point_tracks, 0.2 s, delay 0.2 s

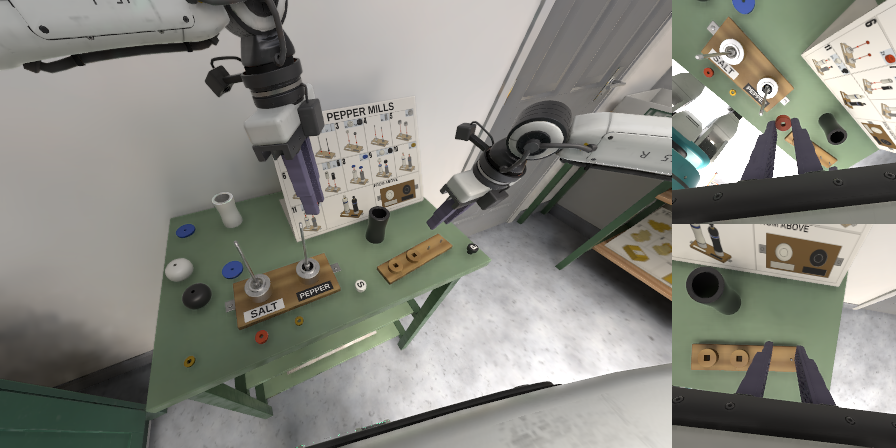R 249 -8 537, -12 46 88, 91 -30 28, 34. L -39 -40 395, 18 70 69, 20 -72 67, 22. Base. Camera 469, 0 -69 -72
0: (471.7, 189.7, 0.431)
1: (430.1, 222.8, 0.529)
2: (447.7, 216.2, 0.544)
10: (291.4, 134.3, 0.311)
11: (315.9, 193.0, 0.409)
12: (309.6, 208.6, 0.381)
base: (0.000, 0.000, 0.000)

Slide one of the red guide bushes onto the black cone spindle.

0: (471.6, 189.7, 0.431)
1: (430.1, 222.8, 0.529)
2: (447.7, 216.2, 0.544)
10: (266.6, 139.2, 0.298)
11: (297.7, 202.1, 0.389)
12: (288.0, 215.4, 0.366)
